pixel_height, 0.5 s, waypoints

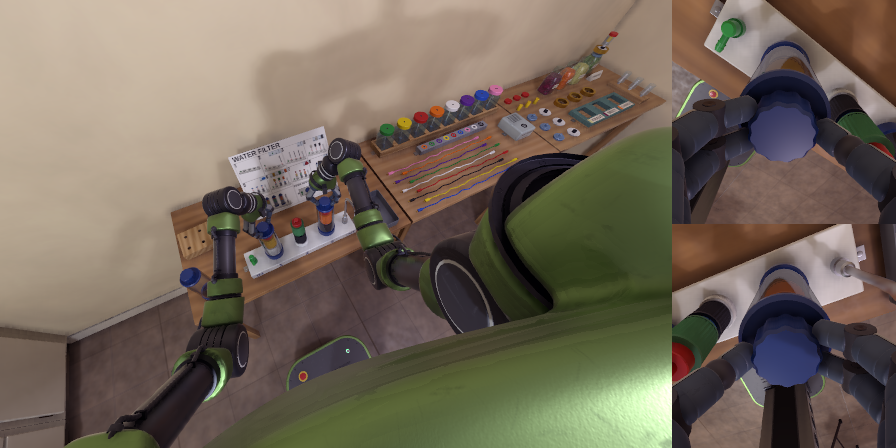R -42 760 535, 1 100 0, 98 -1 20, 35, tips 0 -26 144, 12 26 146, -12 26 146. L -251 759 428, -1 100 -1, 53 1 85, 35, tips 0 27 144, 12 -25 146, -12 -26 146. Base. Camera 1009, 0 87 50, 100 0 0

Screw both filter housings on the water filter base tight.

R323200249501632501485t500512497i500491498m500490497 L262226250500633499485t500487497i500511498m500510498 B500500500
